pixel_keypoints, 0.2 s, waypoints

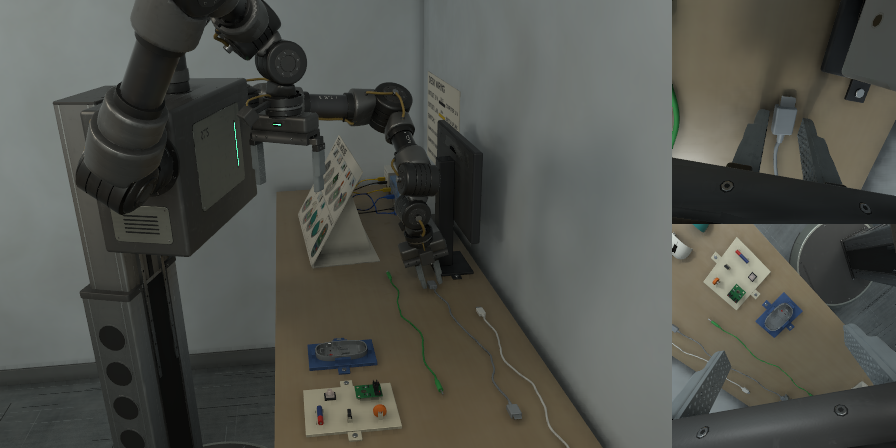R -84 -78 1148, 4 93 36, -89 -13 44, 110. L 240 143 1620, 28 84 46, 95 -30 -3, 29. Base. Camera 755, -4 -93 -37

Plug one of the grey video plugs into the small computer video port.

R449335500485440500423428500 L596523502605584503585587500 B500500501
